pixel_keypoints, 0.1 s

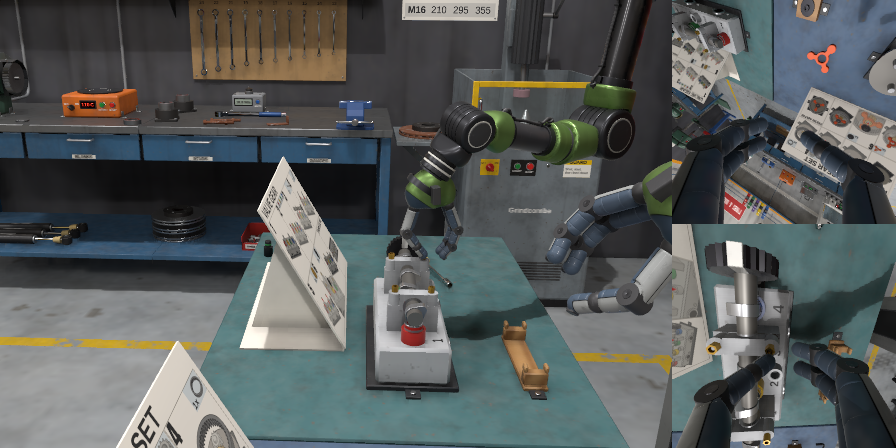R 179 49 1190, 8 94 32, 99 -12 9, 18, tips 0 -18 145, 12 17 147, -12 17 146. L 217 49 579, -61 56 56, -4 68 -73, 36, tips 0 27 145, 12 -26 146, -12 -26 146. Base. Camera 585, 1 -95 -32

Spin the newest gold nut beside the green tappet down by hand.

R588444505581537509600539494t500500500i500500500m500500500 L856465498745619495730546501t500500500i500500500m500500500 B500500500
